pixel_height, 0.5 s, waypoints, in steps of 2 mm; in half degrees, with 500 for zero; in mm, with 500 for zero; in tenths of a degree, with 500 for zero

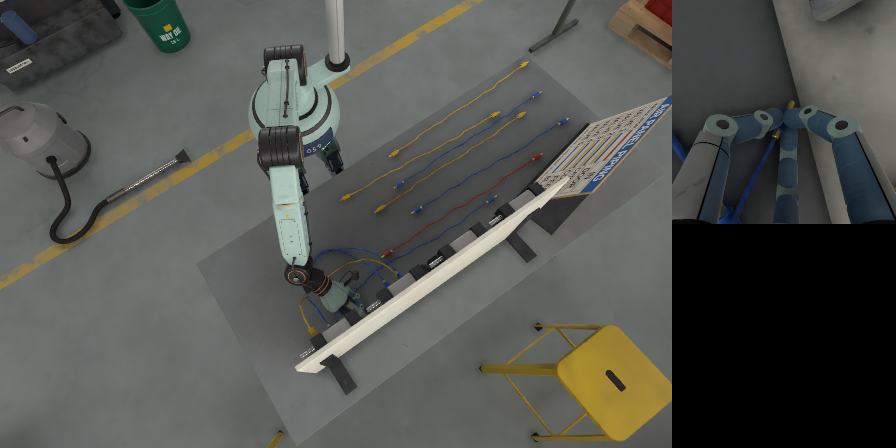R -24 1218 176, 68 58 -45, -24 -40 -88, 6, tips 0 -10 144, 8 4 144, -9 11 147. Base. Camera 2083, -8 93 36, 100 8 0

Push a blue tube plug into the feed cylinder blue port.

R360314436500500501494t500505498i496499499m509488494
